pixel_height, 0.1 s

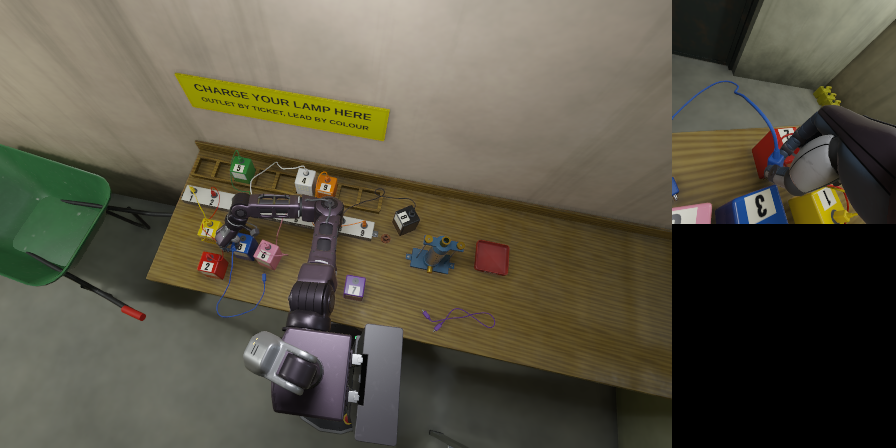R -364 1199 394, 6 99 -9, -85 0 -52, 2, tips 16 29 104, 13 50 105, 5 37 53, -9 36 47, -18 35 43. Base. Camera 1387, -1 93 37, 100 1 0

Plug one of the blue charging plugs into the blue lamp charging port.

R232239204488515494498t499518492i504480492m500500500r500500500l501499500
